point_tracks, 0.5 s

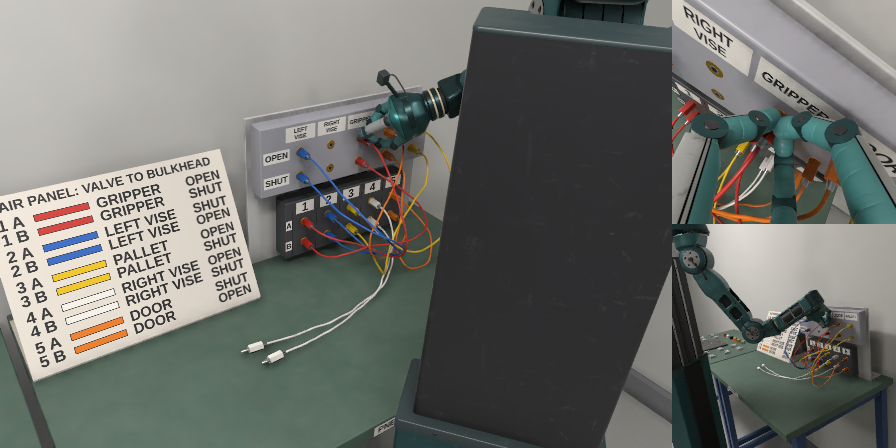R 65 -188 1261, -67 22 71, 66 -26 70, 0, tips 0 -12 150, -1 -1 145, -11 6 151. Base. Camera 739, 5 -86 -50
0: (410.0, 112.6, 1.176)
1: (363.2, 133.6, 1.254)
2: (369.4, 132.1, 1.269)
3: (0.000, -0.012, 0.150)
4: (-0.001, -0.001, 0.145)
5: (-0.011, 0.006, 0.151)
base: (0.000, 0.000, 0.000)

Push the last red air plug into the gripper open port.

0: (408.5, 110.9, 1.179)
1: (359.2, 132.0, 1.251)
2: (370.5, 129.3, 1.277)
3: (0.000, 0.010, 0.137)
4: (-0.017, -0.010, 0.130)
5: (0.018, -0.011, 0.128)
base: (0.000, 0.000, 0.001)
